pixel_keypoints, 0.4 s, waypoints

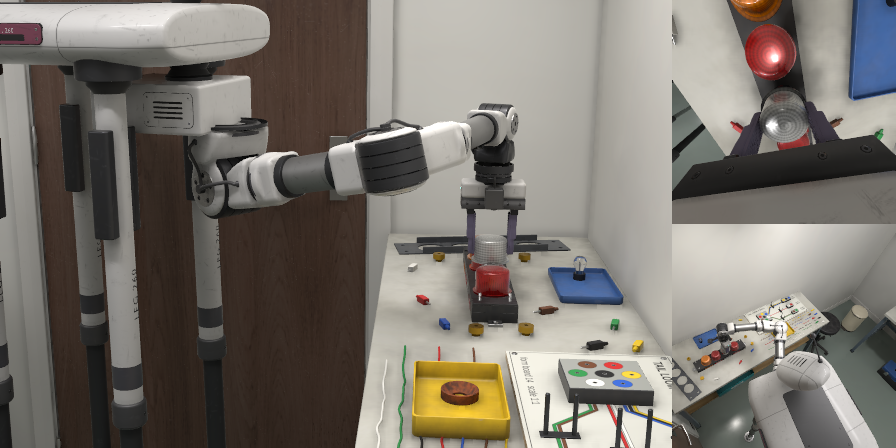R 278 41 1666, 0 97 23, 100 2 -9, 57. Base. Camera 1389, 0 -97 -24

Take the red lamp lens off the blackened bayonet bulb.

R654464506632560505672562506 B500500500
